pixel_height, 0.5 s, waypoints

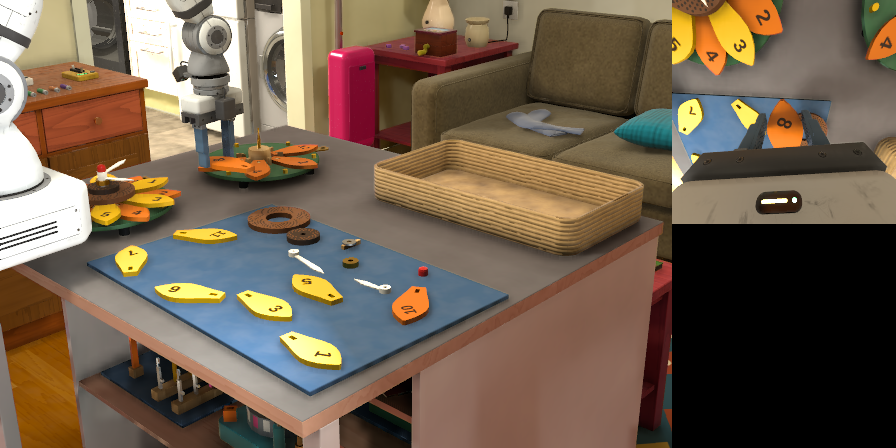R -232 497 1640, 1 100 -1, 64 0 77, 50. Base. Camera 625, -1 36 93, 100 2 0

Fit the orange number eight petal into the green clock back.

R216127127501489500490 B500500500
